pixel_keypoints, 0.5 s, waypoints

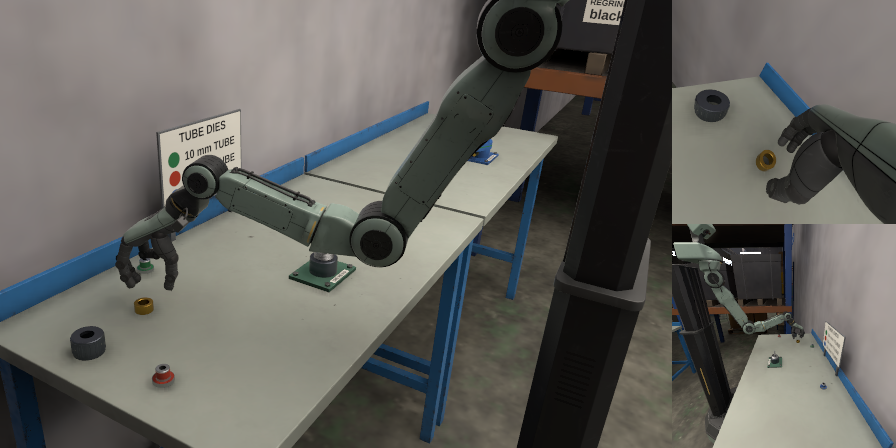R -377 114 1205, -4 91 41, -98 -12 16, 57, tips 19 18 149, 31 94 150, 8 94 150, -13 48 79. Camera 684, 6 -91 -41

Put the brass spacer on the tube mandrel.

R304517502329600503290592501t500500500i500500500r500500500
